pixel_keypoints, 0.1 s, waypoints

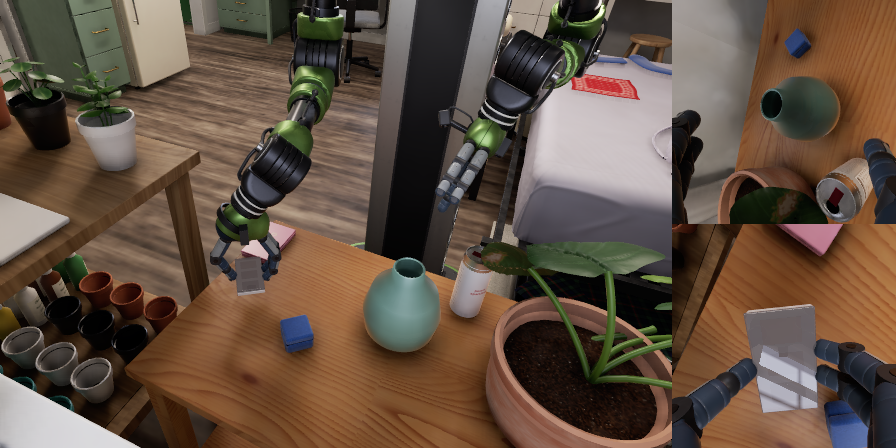R -165 90 825, -4 80 60, 98 -10 20, 45, tips 0 -30 145, 12 32 146, -12 32 147. L 183 -42 725, -52 85 2, 18 9 98, 126, tips 0 75 145, 12 -74 147, -12 -74 147. Camera 1265, 4 -79 -61

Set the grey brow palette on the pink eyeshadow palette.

R419455581412527584435531565t500515496i500487497m500486497 L647368501
